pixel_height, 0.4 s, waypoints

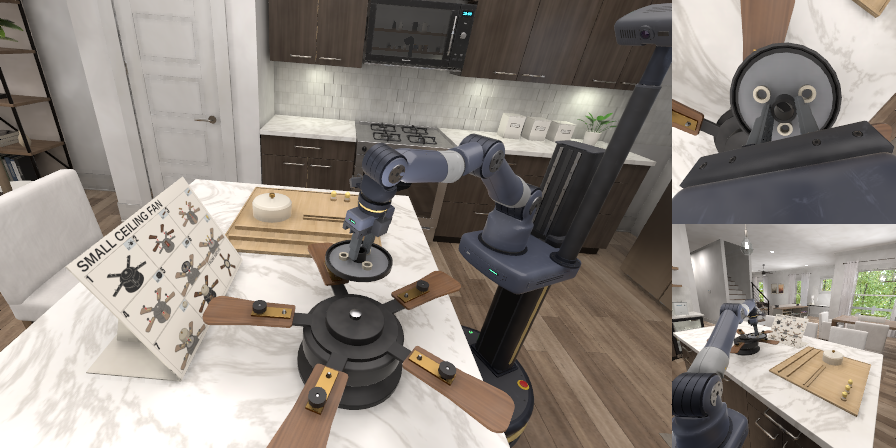R 87 422 659, -10 99 13, 73 -1 68, 33. Base. Camera 614, 3 47 88, 100 -7 0

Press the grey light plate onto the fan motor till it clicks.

R359249193501502500490 B536580508
